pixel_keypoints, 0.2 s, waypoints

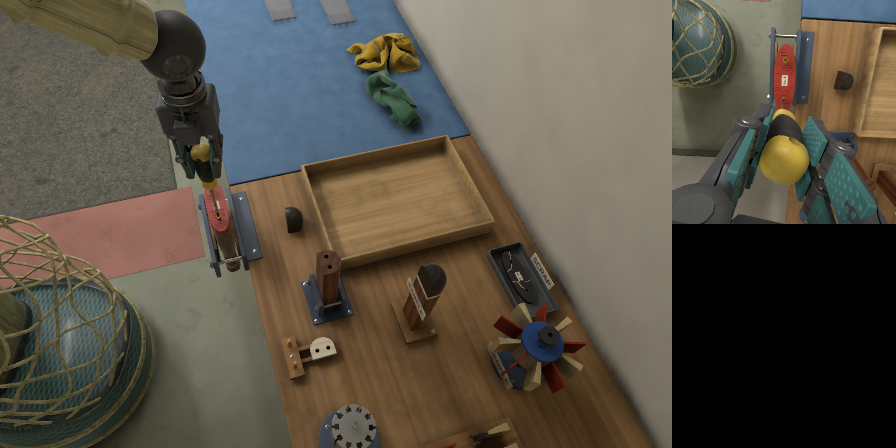R -222 -107 846, -4 53 85, 100 -3 7, 31. Base. Camera 983, 5 -53 -85

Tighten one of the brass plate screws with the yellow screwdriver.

R354327501361404501374404498 B500500500
